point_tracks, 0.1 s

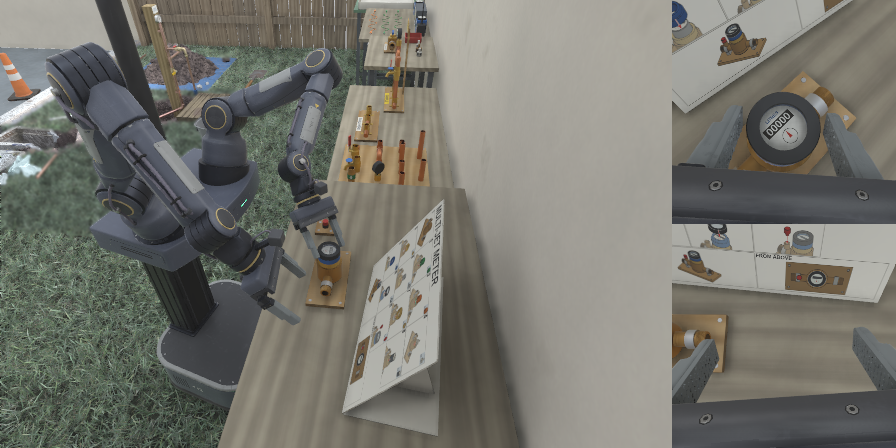R -81 144 806, 62 60 50, -3 66 -75, 110. L -19 61 1007, 39 92 4, -83 37 -41, 66. Base. Camera 1673, -1 -76 -66
0: (252.7, 260.9, 0.746)
1: (298.6, 269.8, 0.855)
2: (291.7, 320.1, 0.757)
10: (309.1, 203.6, 1.002)
11: (313.1, 253.5, 0.989)
12: (341.3, 240.3, 1.024)
base: (0.000, 0.000, 0.000)

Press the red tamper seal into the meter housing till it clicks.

0: (252.9, 261.1, 0.746)
1: (298.7, 269.9, 0.855)
2: (291.8, 320.3, 0.757)
10: (305.8, 192.0, 0.997)
11: (316.0, 239.3, 0.993)
12: (333.1, 231.1, 1.015)
